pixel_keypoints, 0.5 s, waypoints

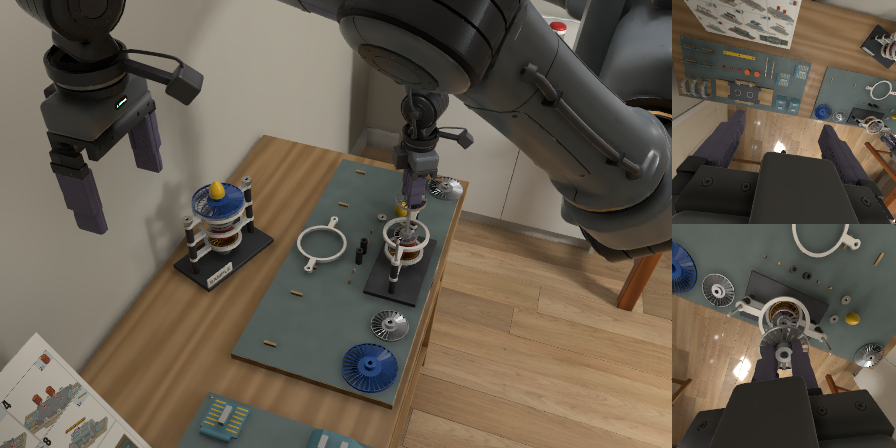R 152 -61 1258, -3 73 68, -24 -66 71, 20. L -221 -37 646, -3 73 68, 32 -64 70, 94. Base. Camera 1042, 3 -73 -68

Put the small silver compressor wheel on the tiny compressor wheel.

R580385506576462511572452500 L259291499 B500500500
